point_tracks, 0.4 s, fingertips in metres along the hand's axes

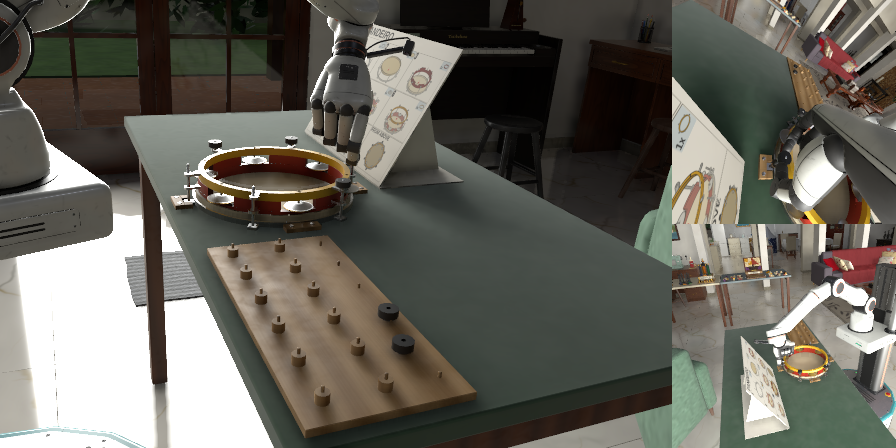R 29 -115 1258, -6 92 38, -7 37 -93, 11, tips 24 44 154, 25 88 157, 9 64 89, -14 60 80, -31 59 72. Base. Camera 426, 6 -92 -38
0: (355.3, 98.3, 1.213)
1: (350.9, 159.4, 1.272)
2: (350.1, 164.2, 1.244)
3 thumb: (0.024, 0.044, 0.154)
4 index: (0.025, 0.088, 0.157)
5 middle: (0.009, 0.064, 0.089)
6 ring: (-0.014, 0.060, 0.080)
7 little: (-0.031, 0.059, 0.072)
base: (0.000, 0.000, 0.000)

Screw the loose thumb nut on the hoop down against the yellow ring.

0: (355.9, 98.5, 1.210)
1: (345.4, 159.5, 1.269)
2: (357.4, 164.7, 1.242)
3 thumb: (0.024, 0.039, 0.154)
4 index: (0.025, 0.091, 0.157)
5 middle: (0.009, 0.065, 0.089)
6 ring: (-0.014, 0.059, 0.080)
7 little: (-0.030, 0.059, 0.072)
